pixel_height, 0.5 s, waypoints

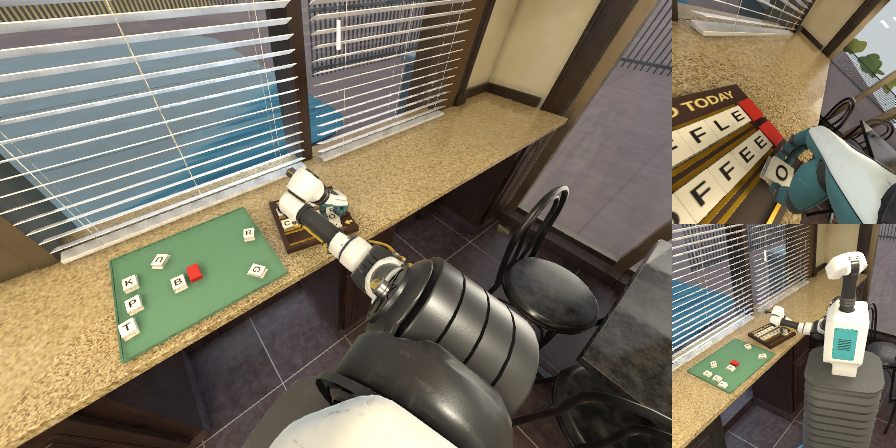R -13 616 631, -1 100 0, 77 0 64, 29, tips 15 25 124, 23 69 125, 6 69 125, -10 43 56, -22 42 51. Base. Head -56 46. Camera 676, 0 72 69, 100 0 0

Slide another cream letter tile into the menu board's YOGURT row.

R349213052499532500485t501516496i499491498m500491497r500500500l500500500 B500500500 E501500
